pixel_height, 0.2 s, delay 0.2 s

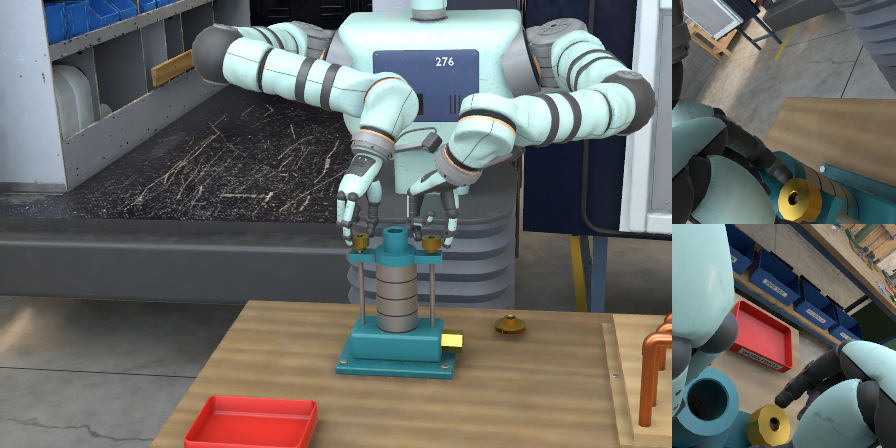R 14 477 1349, 0 100 0, -63 0 -78, 21, tips 13 16 104, 13 63 105, 6 37 62. L 116 477 1329, 0 100 0, 78 0 -63, 22, tips 12 -16 105, 13 -63 105, 5 -37 62. Base. Camera 673, -1 32 95, 100 4 0

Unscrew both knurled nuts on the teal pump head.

R359234196500499500489t500506500i500492500m500501499 L431236195500499500489t501493500i500506500m500500500 B500500500
